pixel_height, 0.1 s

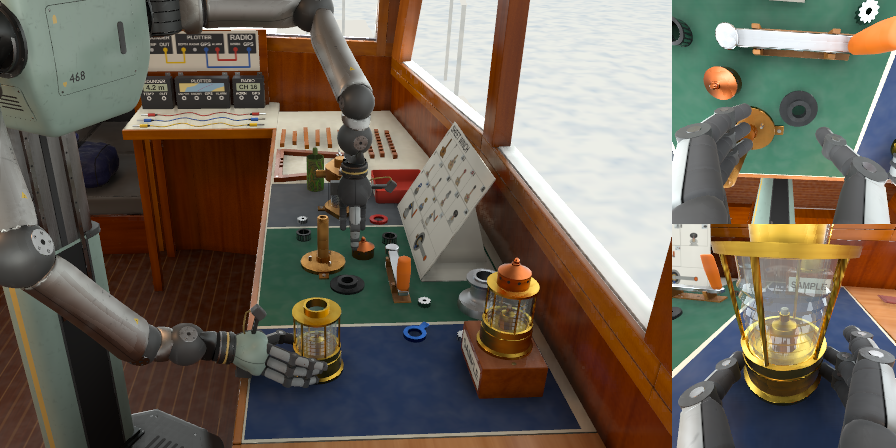R -50 777 988, 94 26 20, 24 -10 -97, 86, tips 0 -53 146, 23 74 147, 0 51 146, -23 47 146. L 45 686 1323, 1 100 0, 2 0 -100, 76, tips 0 47 145, 23 -45 147, 0 -47 147, -23 -45 147. Base. Camera 810, 0 45 89, 100 0 0

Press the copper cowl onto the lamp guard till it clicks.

R307355032501500500485t500520499i500499500m500488500r500485499 L358227108500478500499t500501500i500499500m500501500r500500500 B500500500
